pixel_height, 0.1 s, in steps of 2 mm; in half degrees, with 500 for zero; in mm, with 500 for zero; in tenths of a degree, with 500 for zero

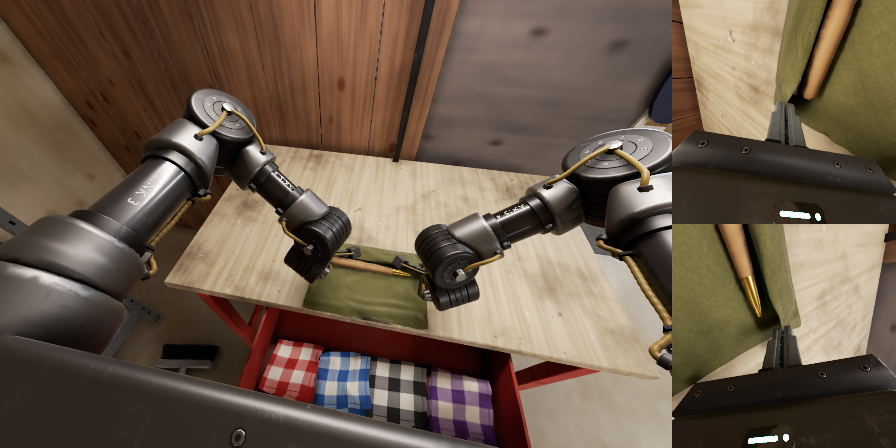R 228 584 335, 11 77 62, 14 -63 76, 2. L -28 585 393, 12 77 62, -16 63 -76, 2. Base. Camera 1456, 0 77 64, 100 0 0

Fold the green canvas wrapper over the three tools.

R422272431503500499503 L324253431504500500498 B500500500
